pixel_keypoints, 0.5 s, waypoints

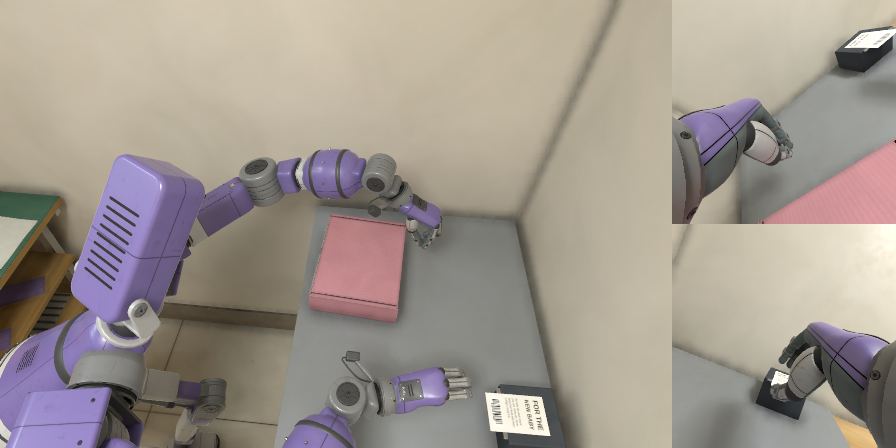R 221 308 889, 67 26 69, 73 -40 -56, 36, tips 15 21 124, 21 72 125, 4 73 125, -13 73 122. L 211 45 1116, 9 68 72, -97 -11 23, 0, tips 15 -42 124, 21 -52 126, 4 -51 125, -13 -51 121. Base. Camera 1002, 1 -67 -74

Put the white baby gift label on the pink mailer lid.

R583760528611764515631754516t500504500i500498500m500498500r500497500 L587474500t500497499i500503499m500501499r500500500 B500500500
